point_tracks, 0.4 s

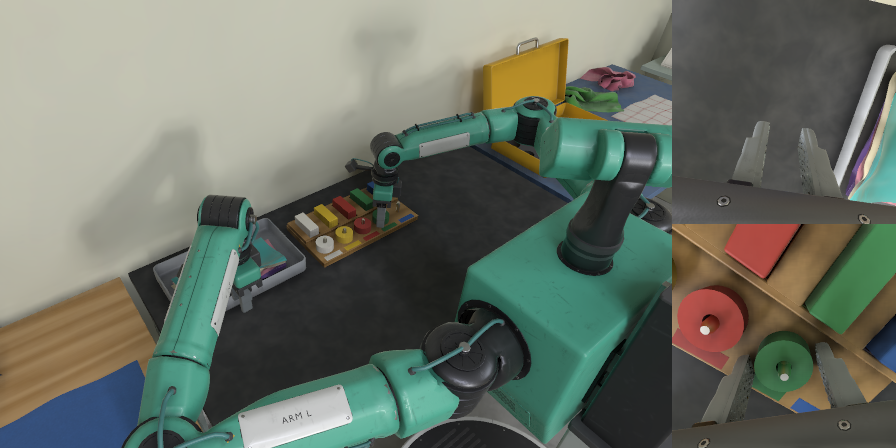R 124 -23 1349, -1 75 66, 15 -65 74, 54. L -181 145 952, 0 75 66, -60 -53 60, 26. Base. Camera 1748, 0 -76 -65
0: (383.5, 178.8, 1.270)
1: (379.2, 223.3, 1.321)
2: (381.5, 206.1, 1.376)
10: (232.2, 254.1, 0.873)
11: (235.0, 290.9, 0.966)
12: (246.6, 305.8, 0.938)
base: (0.000, 0.000, 0.000)

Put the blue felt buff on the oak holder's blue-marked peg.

0: (384.2, 174.2, 1.261)
1: (379.8, 219.2, 1.312)
2: (382.1, 202.0, 1.367)
10: (232.2, 254.2, 0.873)
11: (235.0, 290.9, 0.966)
12: (246.5, 305.9, 0.938)
